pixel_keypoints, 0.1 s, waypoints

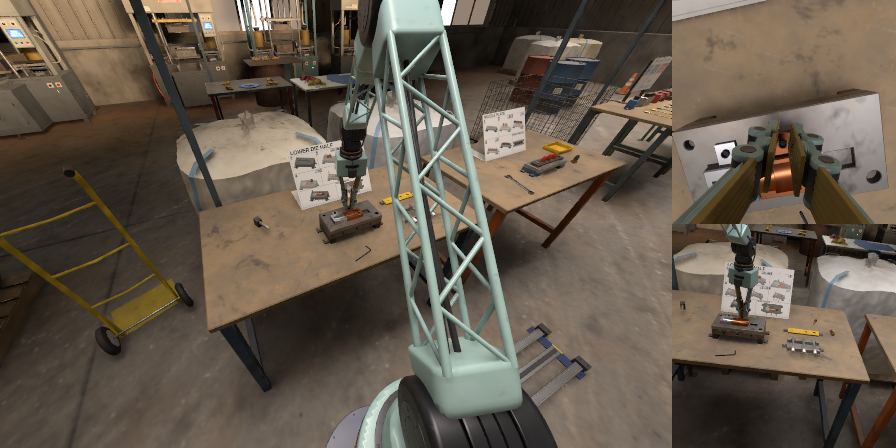R 58 -94 1099, 0 75 67, 99 -7 8, 14. Base. Camera 775, 0 -75 -67

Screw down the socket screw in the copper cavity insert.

R512434499508469495514467503 B500500500
